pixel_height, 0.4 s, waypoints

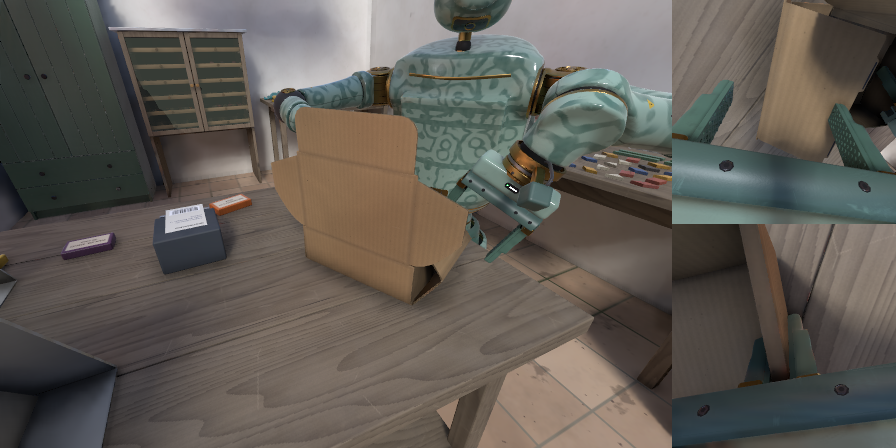R -23 340 575, -26 90 -34, -81 -1 59, 9. L 203 246 413, -35 90 25, -72 -44 54, 88. Base. Camera 365, -1 48 88, 100 1 0

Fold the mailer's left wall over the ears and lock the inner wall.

R326238012500499501491 L451242096508501518506 B500500500
